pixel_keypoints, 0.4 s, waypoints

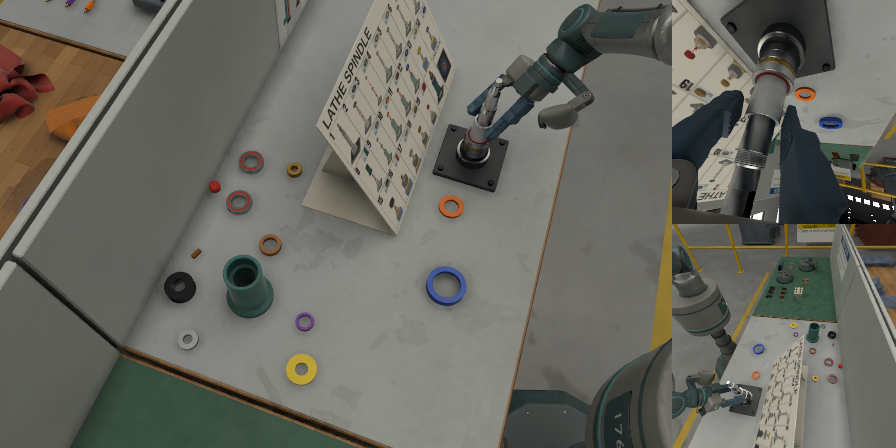R 312 -187 1209, -57 64 51, 50 77 -41, 49. Base. Camera 1116, 1 -46 -89

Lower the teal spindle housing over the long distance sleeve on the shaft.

R715264467658317468679353467
